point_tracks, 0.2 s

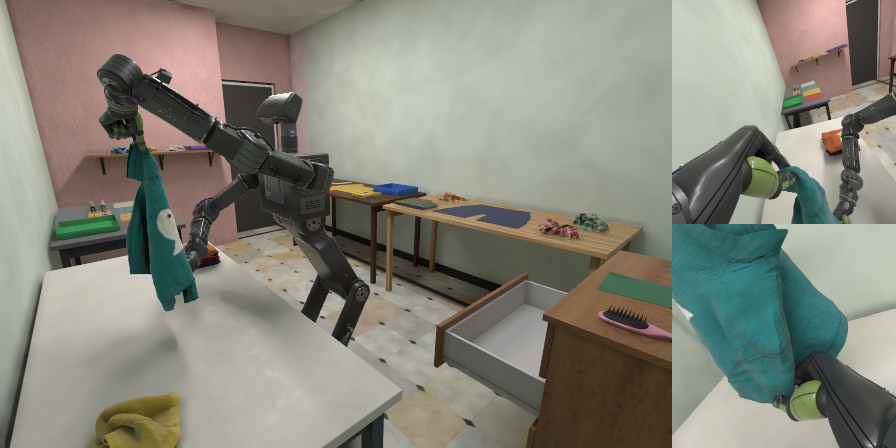R -464 205 1010, 62 54 -57, -75 18 -64, 0, tips 15 39 125, 17 52 126, 6 45 63, -10 43 56, -22 42 51. L -519 -206 861, 1 77 64, 80 38 -47, 0, tips 16 -38 125, 17 -50 125, 6 -45 63, -10 -43 56, -22 -42 51. Base. Camera 1370, -2 -96 -27
0: (171.9, 265.5, 1.078)
1: (188.4, 288.4, 1.016)
2: (181.6, 290.4, 1.003)
3: (0.015, 0.039, 0.125)
4: (0.017, 0.052, 0.126)
5: (0.006, 0.045, 0.063)
6: (-0.010, 0.043, 0.056)
7: (-0.022, 0.042, 0.051)
10: (118.4, 99.1, 0.784)
11: (140.1, 146.0, 0.857)
12: (136.2, 144.0, 0.866)
13: (0.016, -0.038, 0.125)
14: (0.017, -0.050, 0.125)
15: (0.006, -0.045, 0.063)
16: (-0.010, -0.043, 0.056)
17: (-0.022, -0.042, 0.051)
base: (0.000, 0.000, 0.000)

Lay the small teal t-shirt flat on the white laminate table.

0: (170.8, 262.1, 1.090)
1: (186.6, 285.7, 1.030)
2: (179.9, 287.6, 1.017)
3: (0.020, 0.080, 0.102)
4: (0.025, 0.013, 0.101)
7: (-0.021, 0.041, 0.052)
10: (119.2, 98.9, 0.783)
11: (140.7, 146.0, 0.855)
12: (136.5, 144.0, 0.864)
13: (0.020, -0.079, 0.103)
14: (0.025, -0.012, 0.100)
16: (-0.010, -0.042, 0.056)
17: (-0.021, -0.041, 0.051)
